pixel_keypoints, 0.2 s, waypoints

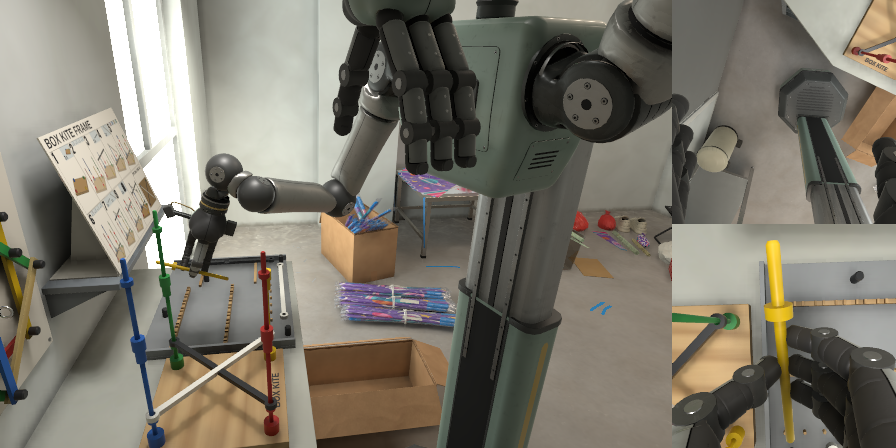R -315 99 959, -36 88 30, -20 -39 90, 2, tips 0 -10 144, 23 9 146, 0 9 147, -23 9 146. L 43 -80 374, -2 93 38, -47 -34 81, 126, tips 0 76 145, 23 -74 147, 0 -74 147, -23 -74 147. Base. Camera 670, 2 -93 -38

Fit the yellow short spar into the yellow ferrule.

R388483476359553467359548462t500518490i500490496m500488495r500490496 L558135500507344500604387499 B500500500
